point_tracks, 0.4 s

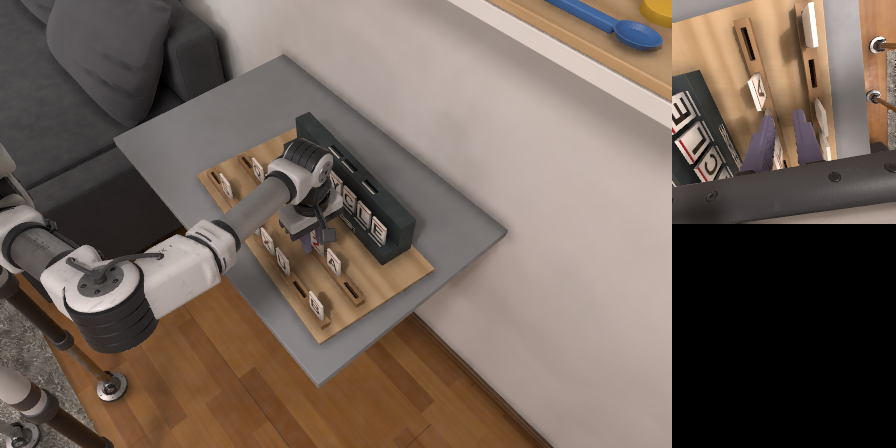R -44 34 1029, 1 59 81, -82 47 -34, 21. Base. Camera 987, 0 -59 -81
0: (309.6, 202.4, 0.932)
1: (321.0, 235.7, 1.036)
2: (303.6, 245.9, 1.022)
base: (0.000, 0.000, 0.000)

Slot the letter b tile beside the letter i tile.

0: (311.3, 246.0, 0.897)
1: (322.8, 276.1, 1.001)
2: (304.8, 287.1, 0.987)
